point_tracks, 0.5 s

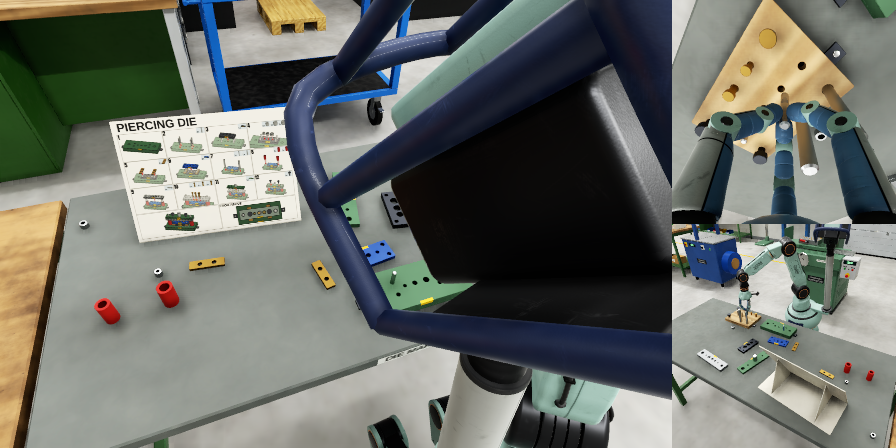R 431 9 904, -3 68 73, -50 -65 58, 5, tips 0 -10 146, 10 6 146, -9 5 146. Base. Camera 759, 3 -69 -73
0: (536.0, 189.2, 0.816)
1: (519.2, 230.1, 0.897)
2: (511.0, 223.2, 0.911)
3: (0.000, -0.010, 0.146)
4: (0.010, 0.006, 0.146)
5: (-0.009, 0.005, 0.146)
base: (0.000, 0.000, 0.000)

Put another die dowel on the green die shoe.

0: (501.6, 196.4, 0.766)
1: (485.9, 238.3, 0.848)
2: (479.8, 232.3, 0.860)
3: (0.000, -0.004, 0.143)
4: (0.002, 0.001, 0.141)
5: (-0.001, 0.001, 0.142)
